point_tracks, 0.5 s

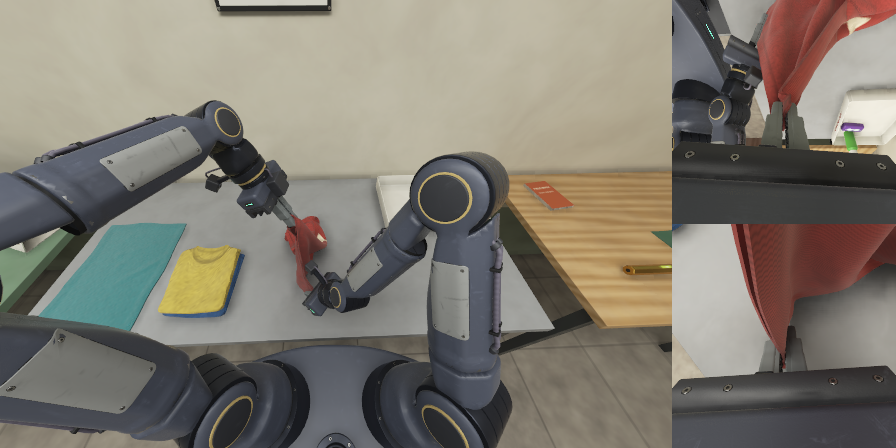R -79 208 680, -49 24 84, 57 -64 52, 3. L -101 -10 502, 42 63 66, 14 -76 64, 3. Base. Head 0 50. Camera 709, 0 -64 -77
0: (327.2, 292.3, 0.580)
1: (306.4, 294.6, 0.674)
2: (311.2, 288.5, 0.686)
10: (254.9, 177.8, 0.423)
11: (291.4, 214.7, 0.509)
12: (288.6, 222.4, 0.494)
base: (0.000, 0.000, 0.000)
head: (0.001, 0.872)

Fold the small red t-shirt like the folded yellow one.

0: (339.0, 275.6, 0.539)
1: (318.9, 283.3, 0.636)
2: (323.8, 275.9, 0.649)
10: (242.9, 166.0, 0.395)
11: (282.7, 205.2, 0.487)
12: (279.6, 214.3, 0.471)
head: (0.002, 0.870)
